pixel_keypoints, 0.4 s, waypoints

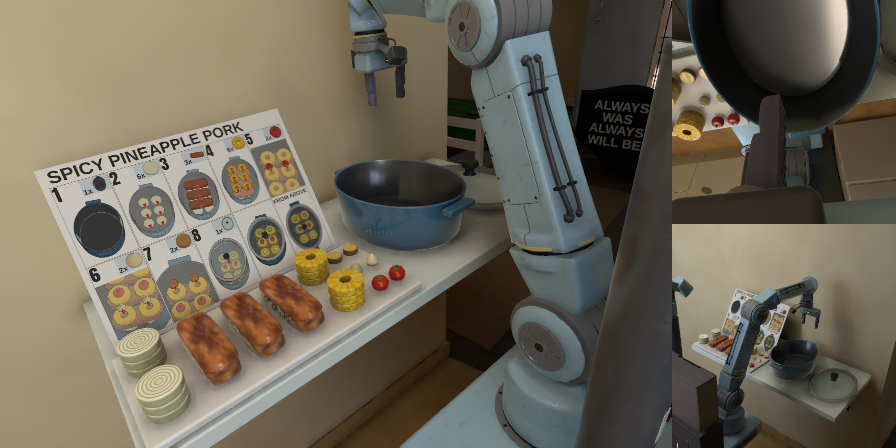R 77 -250 841, 12 89 45, 80 -35 49, 66. Camera 432, -11 -88 -46

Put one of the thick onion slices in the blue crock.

R490258395479371392521357385
